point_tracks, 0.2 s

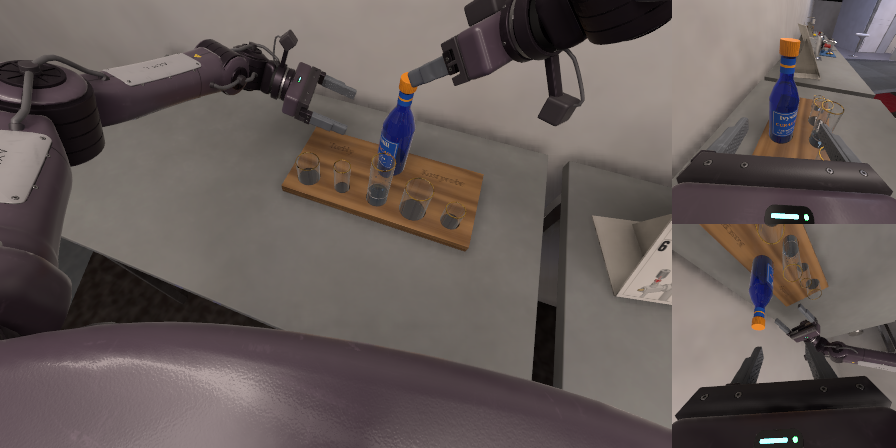R 136 -212 419, -40 -15 90, -80 54 -27, 60. L 20 -239 651, 93 32 19, -20 85 -48, 100. Base. Head 10 60. Camera 615, 0 -50 -87
0: (519.2, 27.9, 0.310)
1: (456.5, 53.6, 0.429)
2: (414.0, 77.7, 0.408)
10: (289.8, 85.4, 0.628)
11: (338.9, 129.1, 0.622)
12: (349.5, 90.3, 0.680)
base: (0.000, 0.000, 0.000)
head: (0.175, 1.048)

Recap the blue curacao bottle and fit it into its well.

0: (519.3, 27.9, 0.310)
1: (456.5, 53.5, 0.429)
2: (414.1, 77.6, 0.408)
10: (290.4, 85.9, 0.629)
11: (339.4, 129.6, 0.623)
12: (350.0, 90.8, 0.681)
